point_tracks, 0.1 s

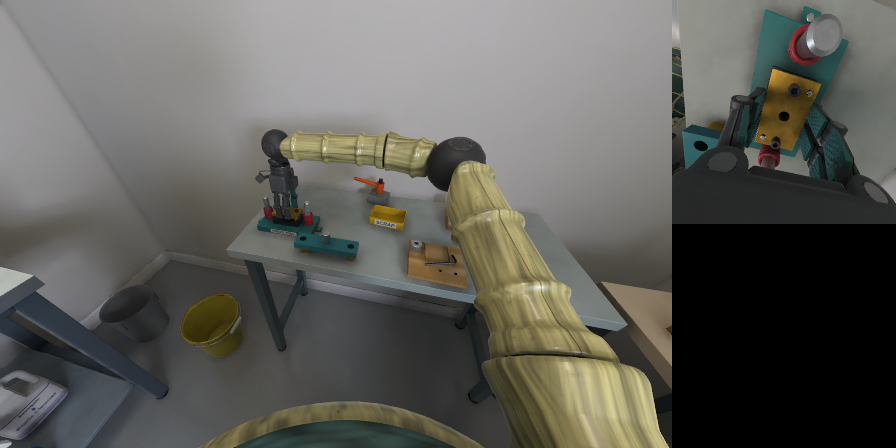R -176 -54 808, 0 79 62, 23 -60 77, 54. Camera 1384, 0 -79 -62
0: (281.4, 177.8, 0.734)
1: (282.1, 213.9, 0.780)
2: (290.2, 202.7, 0.836)

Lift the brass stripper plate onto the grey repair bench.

0: (281.2, 176.8, 0.732)
1: (282.6, 212.2, 0.782)
2: (289.6, 202.5, 0.831)
